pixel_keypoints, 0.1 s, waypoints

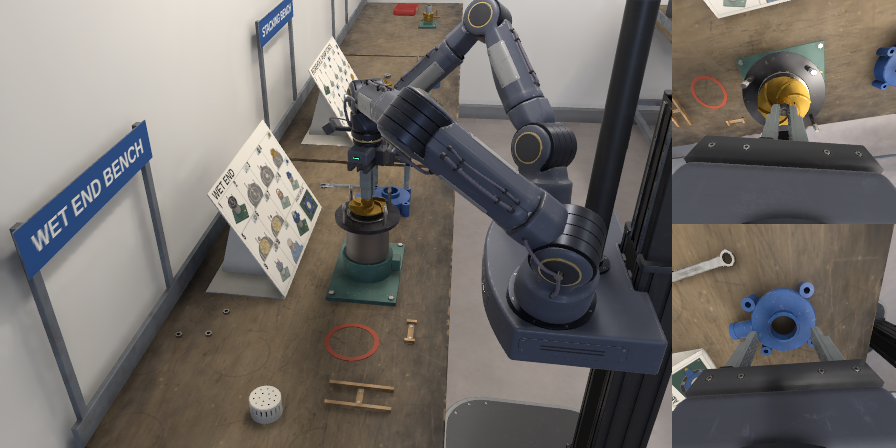R 153 -116 1736, 3 86 52, 96 12 -26, 76. L 71 -73 1394, 3 85 52, 44 -48 76, 12. Base. Camera 888, -3 -85 -52

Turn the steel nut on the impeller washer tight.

R554377499537434500570439500 L530377500534444504527457497 B500500500
